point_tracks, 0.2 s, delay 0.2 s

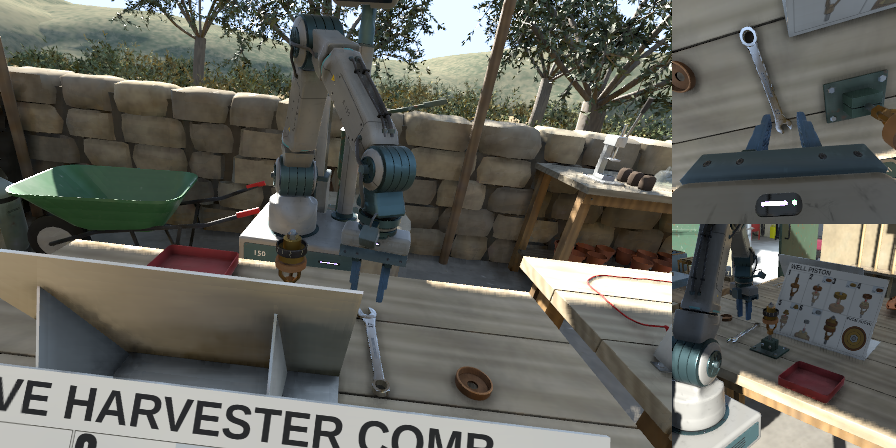R 55 121 621, -11 92 38, -97 -17 14, 36. Base. Camera 442, 10 -91 -39
0: (376.2, 229.3, 0.575)
1: (381.6, 293.6, 0.617)
2: (350.6, 287.3, 0.625)
base: (0.000, 0.000, 0.000)

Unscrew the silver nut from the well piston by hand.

0: (351.4, 177.9, 0.553)
1: (351.8, 250.5, 0.584)
2: (334.2, 239.8, 0.615)
